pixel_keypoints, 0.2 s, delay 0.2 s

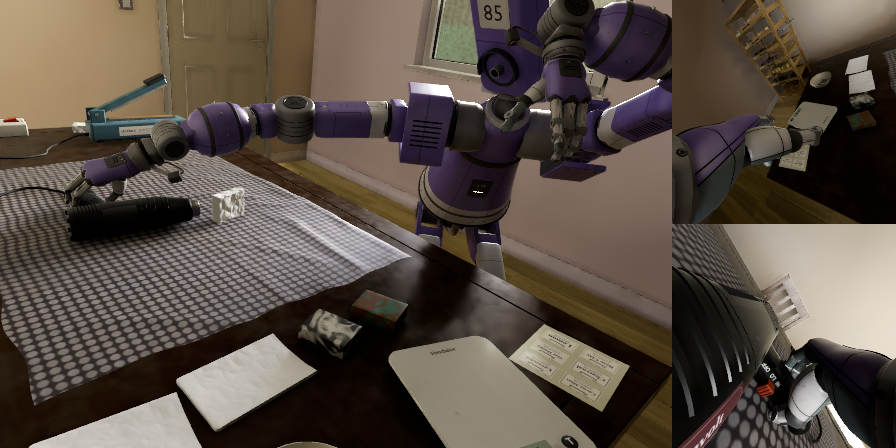R -531 -40 973, -57 69 43, -63 -4 -77, 44, tips 15 20 124, 24 78 125, 6 78 125, -10 43 55. L 346 -133 749, -9 91 41, 11 -40 91, 44, tips 82 -53 98, 26 -140 101, 4 -83 130, -16 -78 126. Camera 430, 9 -91 -41

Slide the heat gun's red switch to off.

R276393473268458469243456480t503539486i498480496m499480494r500500500 L714269515690375517701388499t506529502i500497496m501527492r503527494
